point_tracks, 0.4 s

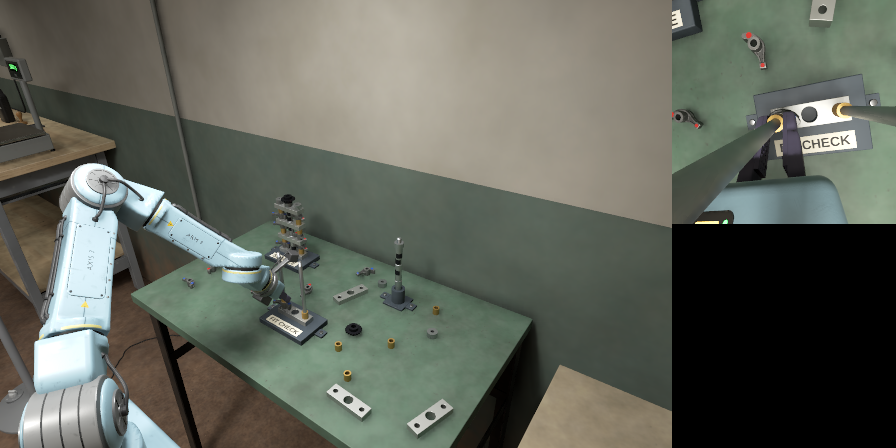R -131 188 1155, 40 48 78, 77 27 -57, 15. Base. Camera 767, -5 -88 -47
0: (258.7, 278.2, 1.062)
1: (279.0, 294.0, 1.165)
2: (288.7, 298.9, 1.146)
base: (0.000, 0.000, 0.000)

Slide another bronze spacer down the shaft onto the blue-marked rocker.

0: (259.8, 278.0, 1.060)
1: (274.4, 291.5, 1.174)
2: (295.5, 302.2, 1.131)
